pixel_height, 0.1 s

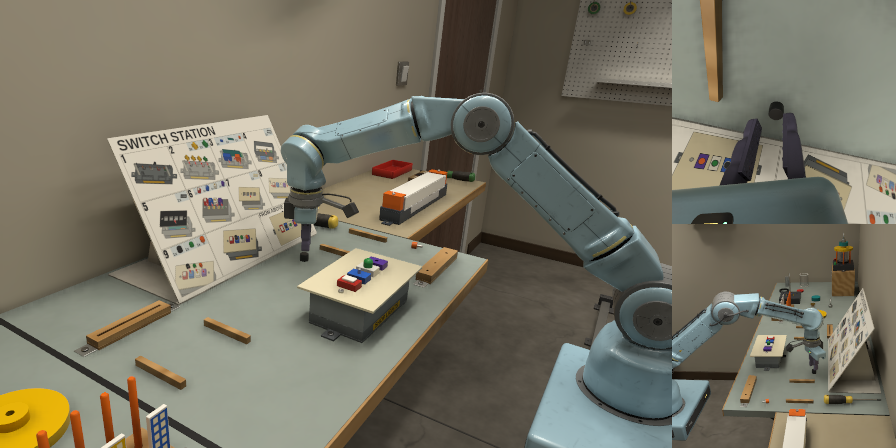R -43 396 952, 1 100 0, -2 0 -100, 26. Camera 437, 2 34 94, 100 -5 0

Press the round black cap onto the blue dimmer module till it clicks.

R305243042500500500500
